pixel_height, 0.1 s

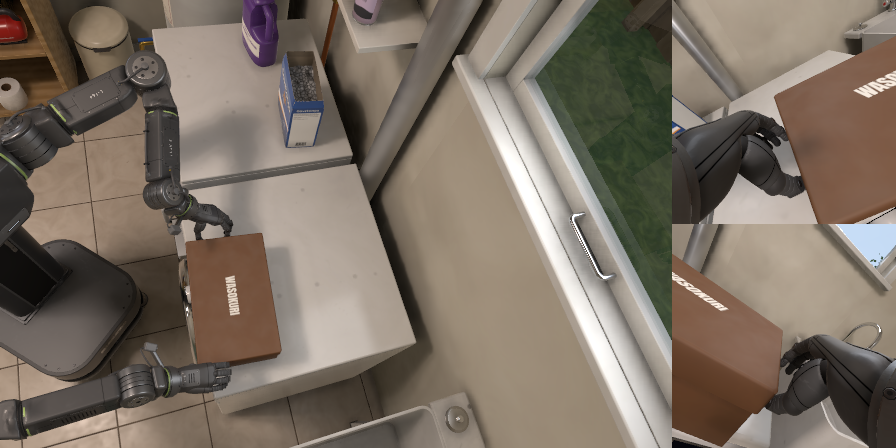R -60 1231 154, 35 92 17, 93 -37 8, 41, tips 15 14 105, 19 68 105, 3 66 106, -10 66 102, -23 67 92. L -97 1235 495, 9 96 -28, -95 0 -30, 52, tips 14 -7 104, 20 -70 105, 3 -73 105, -11 -74 102, -23 -76 91. Camera 1340, 17 90 41, 98 -19 0

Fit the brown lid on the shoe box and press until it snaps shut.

R214374111501500500503t512497500i499500500m500500500r500500500l500500500 L212231108500499500507t512505500i499497500m500500500r500500500l500500500
